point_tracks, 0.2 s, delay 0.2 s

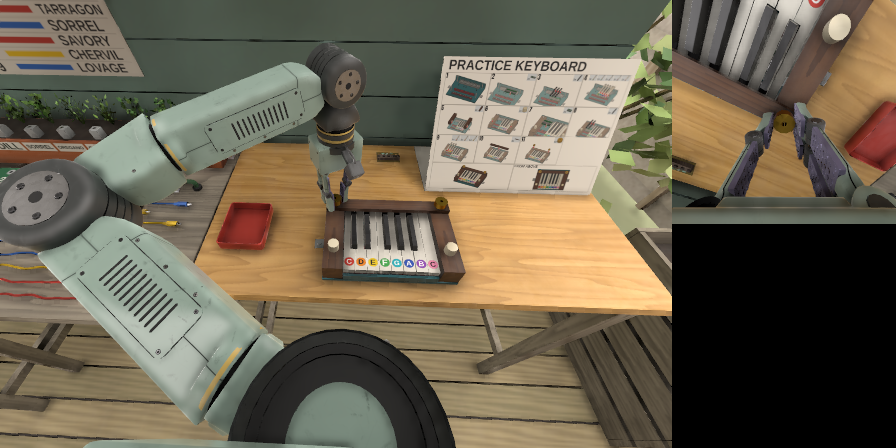R 0 -60 575, 0 62 78, -90 34 -27, 25. Base. Camera 494, 0 -62 -78
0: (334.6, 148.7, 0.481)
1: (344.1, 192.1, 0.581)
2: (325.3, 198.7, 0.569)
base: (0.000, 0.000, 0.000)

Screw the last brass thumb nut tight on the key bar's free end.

0: (333.9, 148.3, 0.480)
1: (338.3, 196.7, 0.571)
2: (330.1, 193.5, 0.577)
